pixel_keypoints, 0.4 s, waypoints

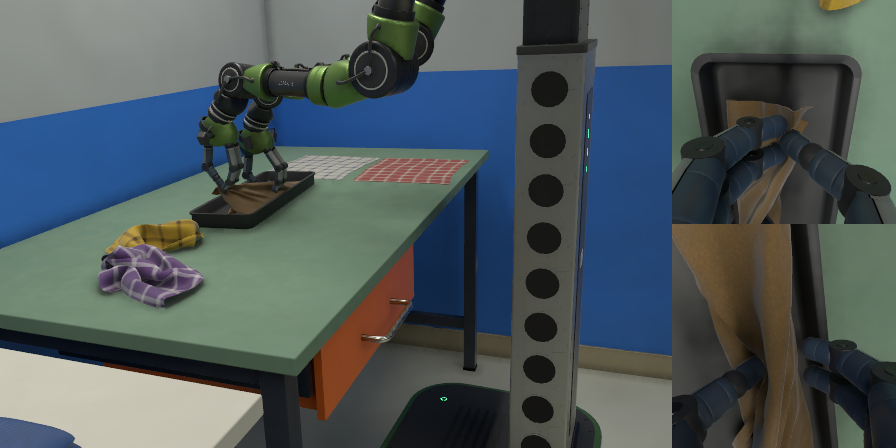R -164 -90 1594, 26 95 19, 89 -16 -43, 25, tips 0 -21 144, 12 21 146, -12 21 146. L -251 -92 1465, 6 96 28, -93 -5 37, 0, tips 0 6 145, 12 -6 147, -12 -5 147. Base. Camera 1204, -5 -96 -28

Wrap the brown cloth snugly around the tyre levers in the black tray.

R422374498422447502440444501t500499501i500500501m500500501 L382358500383438501393438499t500484493i500515494m500513494
